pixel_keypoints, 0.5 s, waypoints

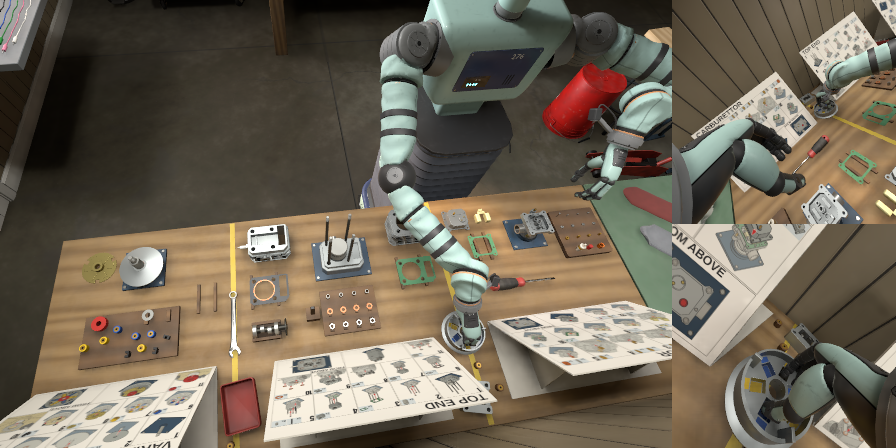R 340 284 925, 6 43 90, 8 89 -44, 24, tips 13 14 104, 13 65 105, 5 37 62. L 581 -91 840, -30 42 86, 3 -90 44, 30, tips 13 -18 105, 18 -61 105, 4 -60 105. Base. Camera 965, 5 -44 -89

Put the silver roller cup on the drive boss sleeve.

R641646502626652497628665507t500505499i500495499m500500501 L790399500737428502742458498t500500500i500500500m500499500 B500500500
